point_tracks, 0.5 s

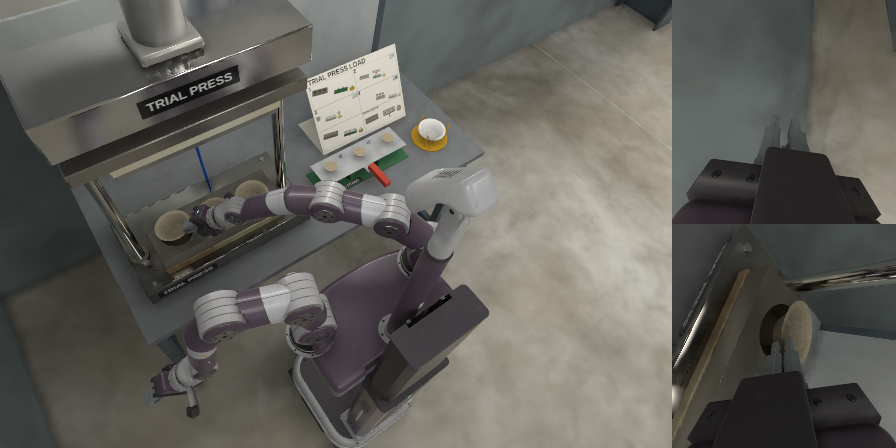R -446 9 1380, -80 20 57, -59 -50 -64, 7. L -482 458 1204, -71 54 44, 61 18 77, 15. Base. Camera 2209, 7 -52 -85
0: (213.1, 217.7, 1.312)
1: (191.0, 228.2, 1.389)
2: (184.1, 223.8, 1.372)
10: (177.8, 378.7, 1.151)
11: (158.2, 395.9, 1.218)
12: (146.0, 397.4, 1.191)
base: (0.000, 0.000, 0.000)

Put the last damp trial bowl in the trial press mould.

0: (214.3, 222.1, 1.332)
1: (191.8, 231.9, 1.407)
2: (186.7, 228.7, 1.394)
10: (177.8, 378.7, 1.151)
11: (158.2, 395.9, 1.217)
12: (146.1, 397.3, 1.191)
